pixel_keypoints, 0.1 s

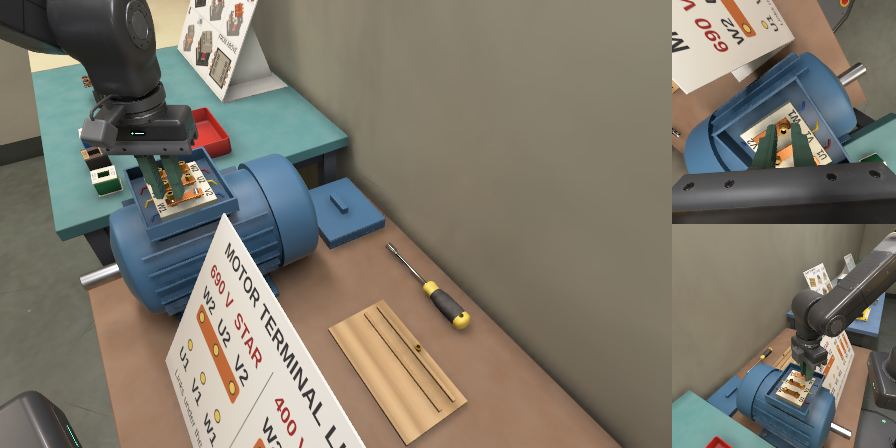R -242 -51 574, -1 71 70, -100 1 -2, 16. Base. Camera 629, 1 -71 -70

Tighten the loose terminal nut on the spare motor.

R305335500345441511320453489 B500500500
